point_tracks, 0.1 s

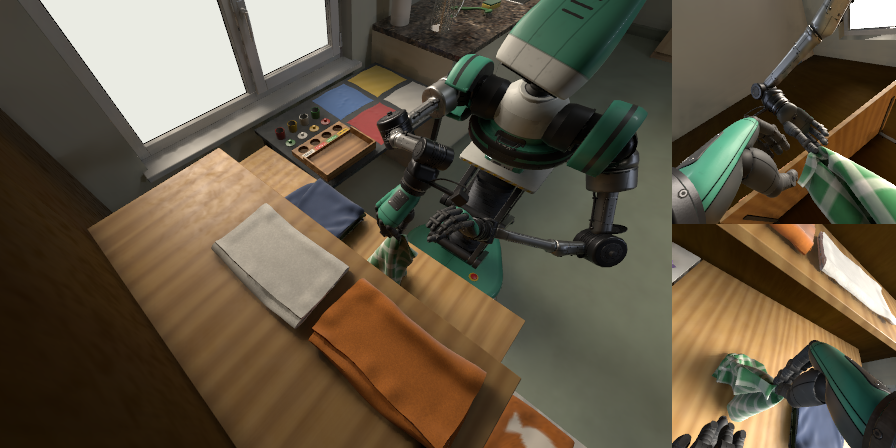R 153 24 756, 18 51 84, -83 54 -14, 0, tips 14 40 125, 22 49 125, 5 51 126, -13 47 122, -28 48 109. L 244 21 771, -86 44 -25, 17 72 67, 31, tips 15 -24 124, 21 -70 125, 4 -71 125, -13 -70 121, -27 -72 109. Base. Camera 949, -6 -58 -81
0: (395.8, 205.9, 0.655)
1: (399.7, 230.4, 0.758)
2: (393.3, 234.7, 0.755)
3: (0.014, 0.040, 0.125)
4: (0.022, 0.049, 0.125)
5: (0.005, 0.051, 0.126)
6: (-0.013, 0.047, 0.122)
7: (-0.028, 0.048, 0.109)
10: (466.7, 210.9, 0.801)
11: (430.7, 238.0, 0.788)
12: (431.5, 223.8, 0.754)
13: (0.015, -0.024, 0.124)
14: (0.021, -0.070, 0.125)
15: (0.004, -0.071, 0.125)
16: (-0.013, -0.070, 0.121)
17: (-0.027, -0.072, 0.109)
base: (0.000, 0.000, 0.000)

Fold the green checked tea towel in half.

0: (395.8, 206.0, 0.655)
1: (399.7, 230.4, 0.757)
2: (393.2, 234.8, 0.755)
3: (0.021, 0.085, 0.097)
4: (0.018, 0.024, 0.111)
5: (0.005, 0.036, 0.117)
7: (-0.028, 0.049, 0.109)
10: (464.5, 218.3, 0.797)
11: (426.3, 243.2, 0.787)
12: (428.3, 229.9, 0.751)
15: (0.004, -0.070, 0.125)
17: (-0.027, -0.073, 0.109)
